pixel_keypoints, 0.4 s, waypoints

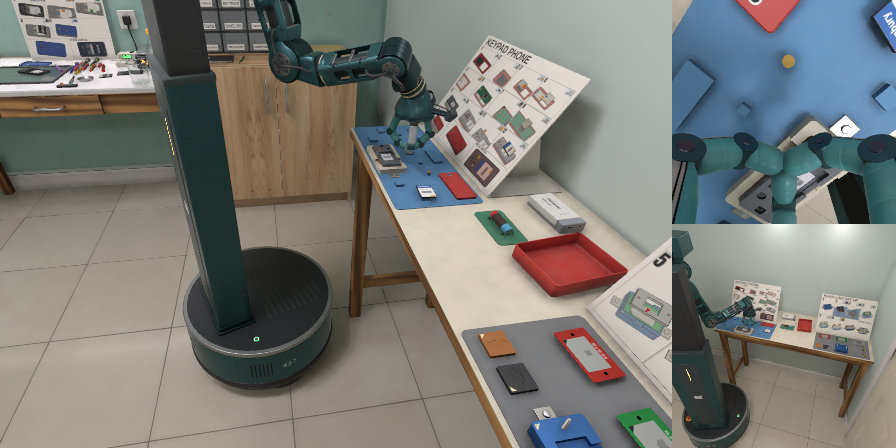R 182 -181 1003, -3 80 59, -92 21 -33, 0, tips 0 -9 131, 7 4 131, -7 4 131. Base. Camera 482, 2 -81 -59

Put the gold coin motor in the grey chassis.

R601339468598406474587411467t500494506i506503506m494504506 B500500500
